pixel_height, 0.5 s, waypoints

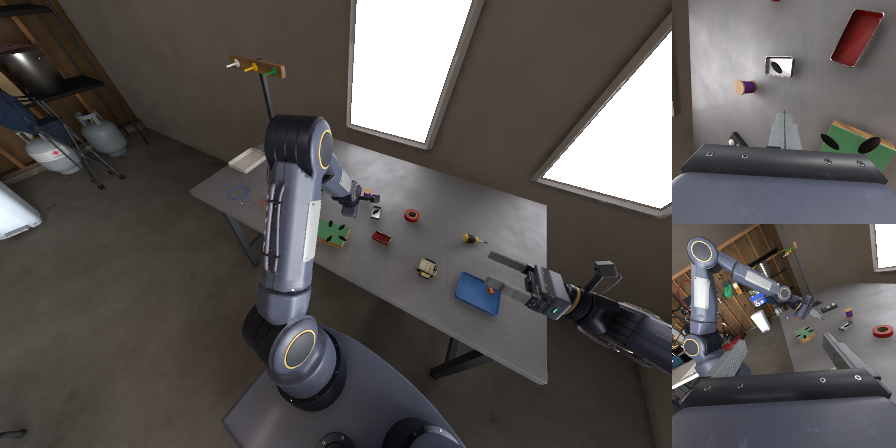R 356 453 248, -81 7 59, 57 36 74, 110. L 78 633 613, 25 83 49, -21 54 -81, 0. Camera 736, 0 77 64, 100 0 0

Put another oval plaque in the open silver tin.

R493267282500500500500 L376200082484504498501
